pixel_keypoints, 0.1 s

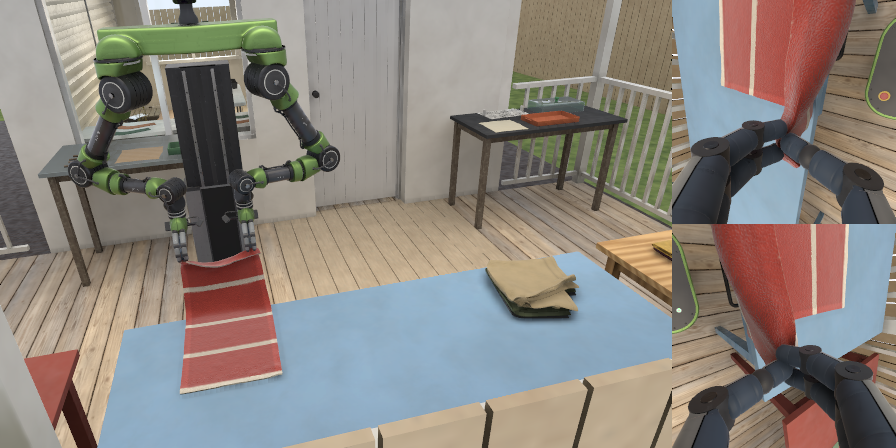R -531 117 1676, 17 97 -16, 16 -18 -97, 0, tips 0 -2 140, 12 2 143, -12 6 145. L -304 83 1722, 17 97 -15, -17 18 97, 0, tips 0 6 142, 12 -6 145, -12 -6 145. Base. Camera 1857, -4 -89 -45

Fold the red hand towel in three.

R343511487347562489347561489t500514492i500488493m500484491 L411497487415547492415546486t500482490i500515492m500515493 B500500500
